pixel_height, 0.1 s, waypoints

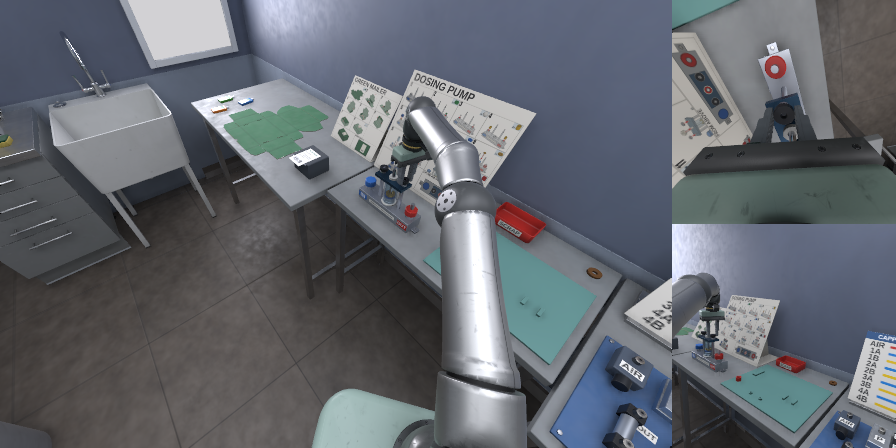R 227 557 709, 0 100 0, -90 0 -44, 29. Base. Camera 729, 0 74 67, 100 0 0

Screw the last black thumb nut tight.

R404178171500499500495 B500500500
